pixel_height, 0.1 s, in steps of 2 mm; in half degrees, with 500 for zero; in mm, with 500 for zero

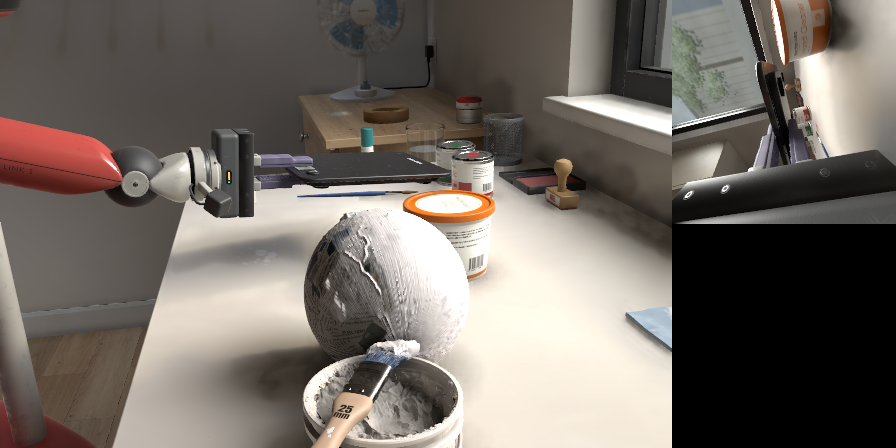R -58 215 886, 93 10 35, -9 99 -4, 14. Camera 1091, -2 32 95, 100 6 0

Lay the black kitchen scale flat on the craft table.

R274175431494490513486
